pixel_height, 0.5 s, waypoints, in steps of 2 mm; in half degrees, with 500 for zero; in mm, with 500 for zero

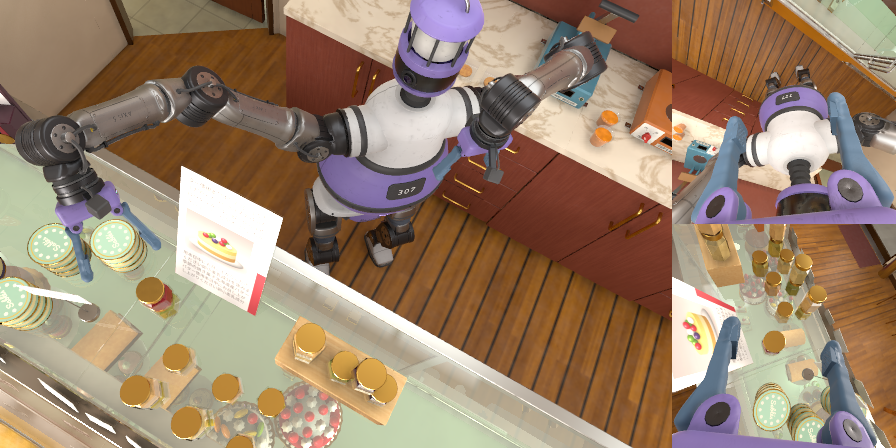R -285 770 244, 35 71 -61, -86 0 -50, 100. L 339 799 467, 0 100 0, -96 0 -28, 100. Camera 2248, 9 92 38, 100 -10 0

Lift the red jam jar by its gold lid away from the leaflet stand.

R126260714508496504500
